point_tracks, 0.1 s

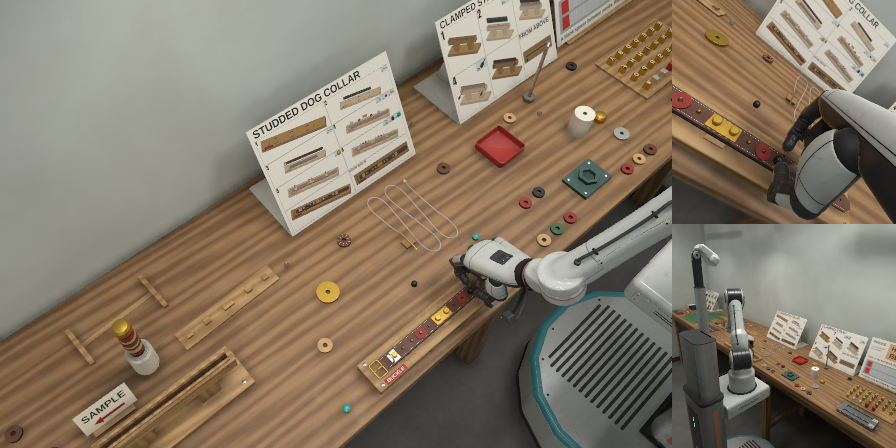R 316 150 1473, -6 49 87, -65 -68 34, 10, tips 24 44 154, 25 87 156, 9 64 89, -14 61 80, -31 59 73. Base. Camera 1361, 0 -53 -85
0: (484.1, 265.4, 1.368)
1: (475.3, 292.1, 1.468)
2: (466.0, 282.8, 1.478)
3: (0.024, 0.044, 0.154)
4: (0.025, 0.087, 0.156)
5: (0.009, 0.064, 0.089)
6: (-0.014, 0.061, 0.080)
7: (-0.031, 0.059, 0.073)
base: (0.000, 0.000, 0.000)

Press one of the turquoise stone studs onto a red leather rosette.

0: (487.2, 256.7, 1.353)
1: (477.9, 284.0, 1.453)
2: (469.0, 275.1, 1.463)
3: (0.024, 0.045, 0.154)
5: (0.009, 0.062, 0.099)
6: (-0.014, 0.056, 0.085)
7: (-0.030, 0.055, 0.077)
